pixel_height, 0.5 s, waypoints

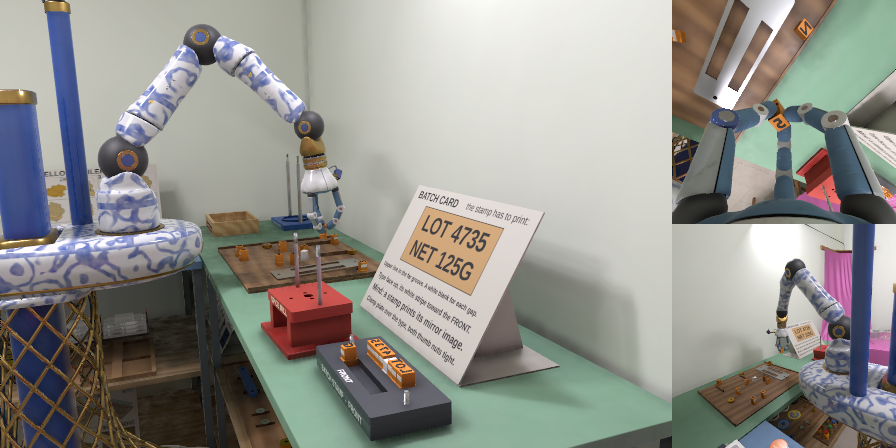R -35 270 1416, 12 99 3, 45 -3 -89, 14, tips 0 -19 146, 8 5 142, -15 9 146. Base. Camera 422, -1 18 98, 100 3 0

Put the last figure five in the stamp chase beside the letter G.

R324226161500523502486t500509496i500500499m506489496 B500500500
